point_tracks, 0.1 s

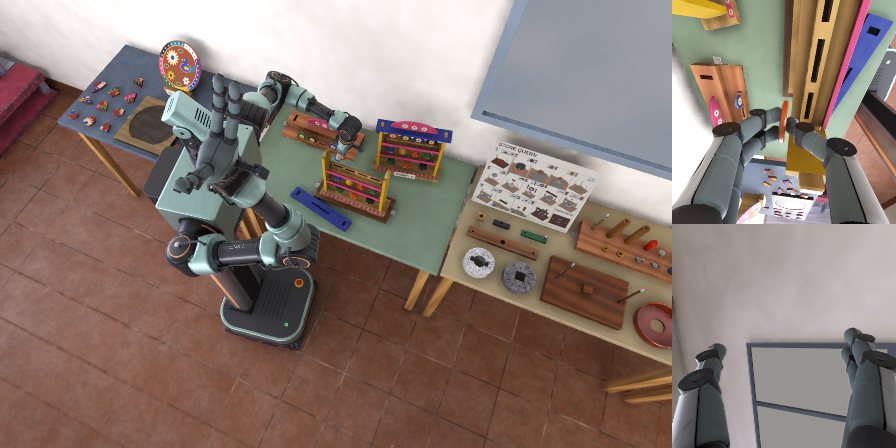R -174 -118 582, 12 -9 -99, 37 -92 13, 126, tips 0 -75 146, 12 74 147, -12 74 147. L 20 -292 1845, -14 27 95, -42 86 -30, 0, tips 0 8 145, 12 -9 146, -12 -9 146. Base. Camera 2553, -3 -44 -90
0: (217.5, 156.5, 0.700)
1: (180.9, 184.4, 0.572)
2: (226.4, 86.2, 0.591)
3: (0.000, -0.075, 0.146)
4: (0.012, 0.074, 0.147)
5: (-0.012, 0.074, 0.147)
10: (344.3, 141.0, 1.731)
11: (338.8, 155.7, 1.842)
12: (340.8, 151.8, 1.849)
13: (0.000, 0.008, 0.145)
14: (0.012, -0.009, 0.146)
15: (-0.012, -0.009, 0.146)
base: (0.000, 0.000, 0.000)

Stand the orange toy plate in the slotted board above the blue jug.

0: (217.0, 156.3, 0.700)
1: (180.2, 184.1, 0.572)
2: (225.7, 86.0, 0.591)
10: (341.8, 145.2, 1.719)
11: (336.4, 159.8, 1.830)
12: (338.4, 155.9, 1.836)
13: (0.000, -0.012, 0.134)
14: (0.012, 0.008, 0.139)
15: (-0.012, 0.005, 0.139)
